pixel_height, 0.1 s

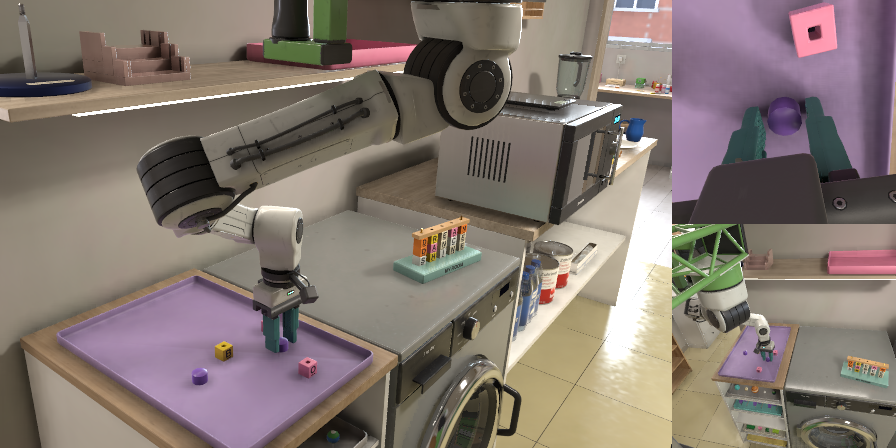R -85 600 966, 0 100 0, 65 0 76, 35. Base. Camera 624, 1 35 94, 100 -3 0

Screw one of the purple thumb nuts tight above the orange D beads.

R280340021500500500481 B500500500
